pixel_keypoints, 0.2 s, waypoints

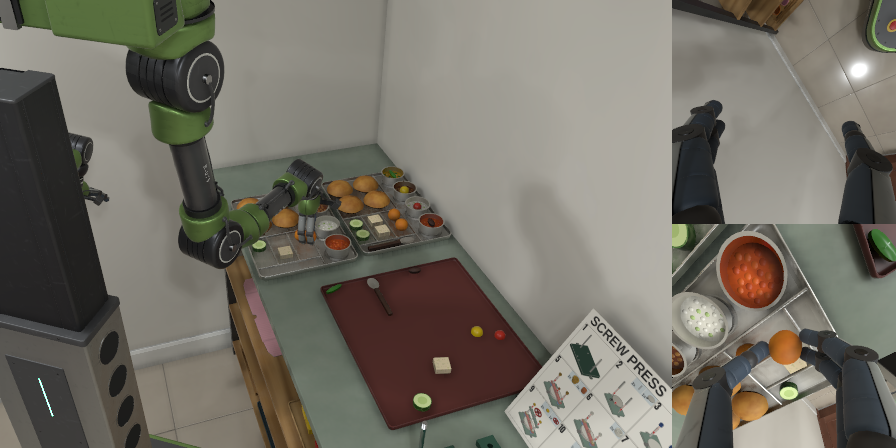R -72 27 1765, -3 80 60, -18 58 -79, 32, tips 0 -25 146, 12 25 146, -12 23 147. L -688 -19 1803, 0 52 85, -36 80 -49, 126, tips 0 75 145, 12 -74 147, -12 -74 147. Base. Camera 2002, 3 -80 -59

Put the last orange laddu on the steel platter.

R470453509472501506469513513t500502500i500499500m500497500 L238452499 B500500501
